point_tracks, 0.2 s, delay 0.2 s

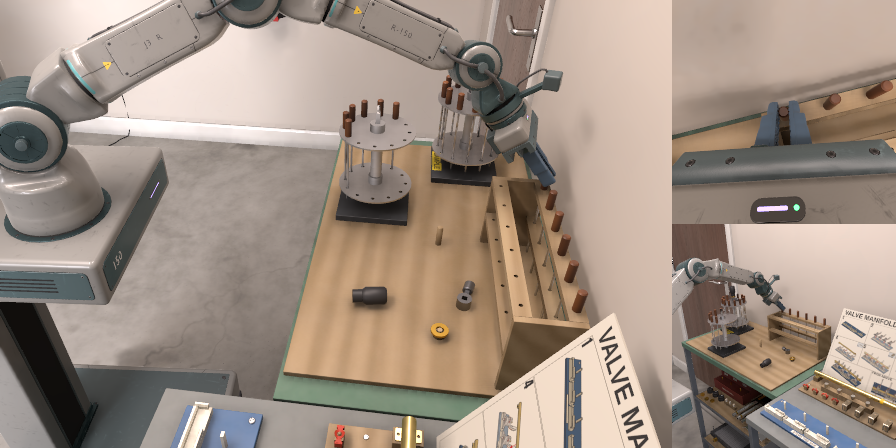R 348 -81 935, 61 73 31, -31 58 -75, 11. Camera 691, 0 -79 -61
0: (508.0, 117.0, 0.898)
1: (545.9, 169.2, 0.947)
2: (545.3, 178.9, 0.924)

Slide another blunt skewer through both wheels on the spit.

0: (513.8, 89.9, 0.870)
1: (552.5, 146.8, 0.915)
2: (552.2, 152.9, 0.900)
